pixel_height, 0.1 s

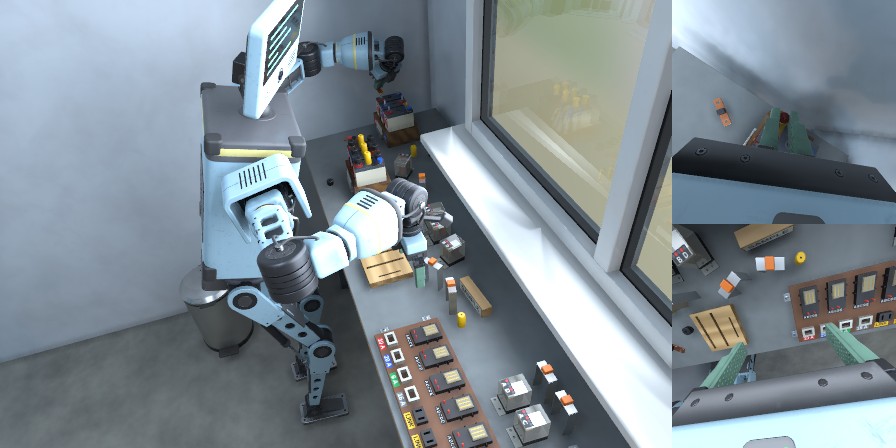R 40 909 871, 0 100 1, 23 1 -97, 110. L 21 933 1864, -32 83 46, 83 0 56, 13. Base. Camera 1113, -10 65 75, 99 15 0

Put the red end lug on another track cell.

R410264204 L378087167500500500487 B500500500
